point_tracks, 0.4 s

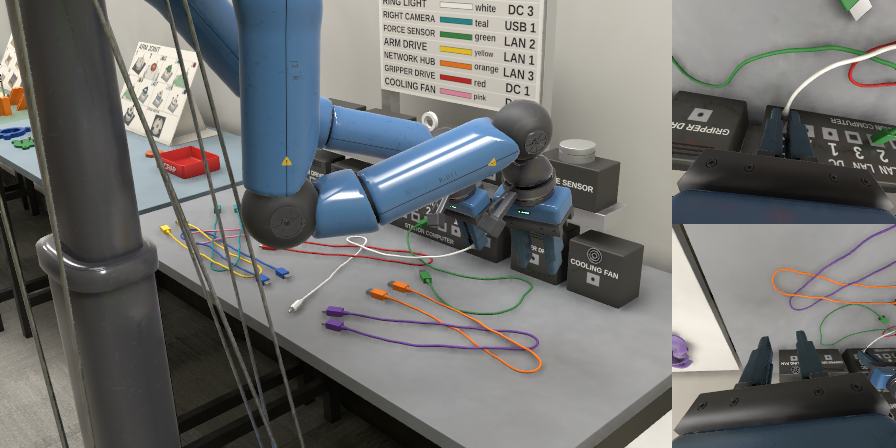R 292 50 1111, 26 76 60, -80 -19 58, 34. L 270 30 1491, 35 73 59, -64 -27 72, 11. Base. Camera 654, -5 -93 -38
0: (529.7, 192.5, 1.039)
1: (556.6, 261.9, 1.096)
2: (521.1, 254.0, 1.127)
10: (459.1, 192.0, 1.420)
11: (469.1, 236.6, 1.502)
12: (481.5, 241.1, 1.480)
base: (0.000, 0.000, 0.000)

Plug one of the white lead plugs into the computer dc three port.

0: (529.7, 192.6, 1.039)
1: (556.6, 262.0, 1.096)
2: (521.1, 254.0, 1.127)
10: (464.2, 190.0, 1.428)
11: (476.4, 235.0, 1.506)
12: (484.6, 237.9, 1.491)
